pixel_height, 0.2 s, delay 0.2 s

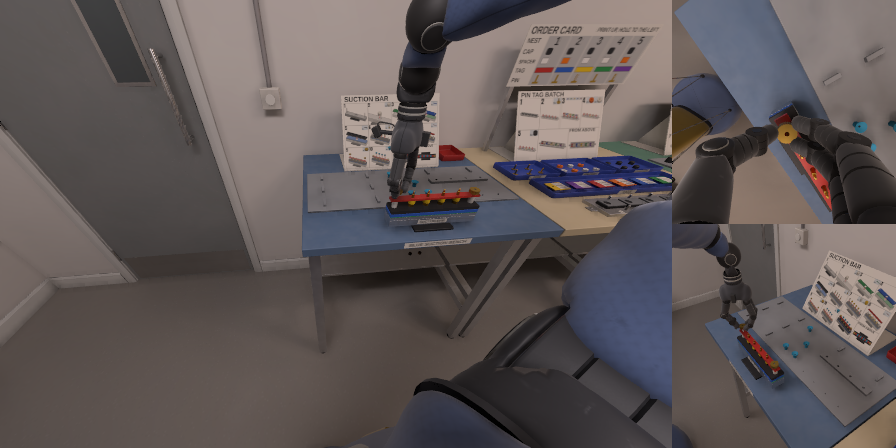R 167 311 542, 1 100 0, 46 0 89, 15, tips 0 -19 176, 15 19 178, -15 19 177. Base. Camera 429, 0 63 78, 100 0 0

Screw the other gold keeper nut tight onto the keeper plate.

R396189113500500500485t500507497i500494498m500495498
